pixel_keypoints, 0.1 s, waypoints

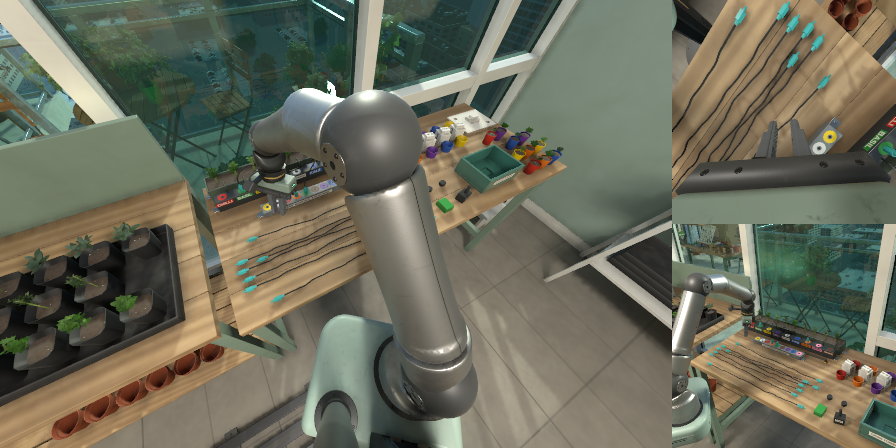R -172 -43 673, -6 69 73, -95 -27 17, 18. Base. Head 11 56. Camera 668, 0 -56 -83

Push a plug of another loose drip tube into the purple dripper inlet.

R439450509434511456426500467 B500500500 E501500
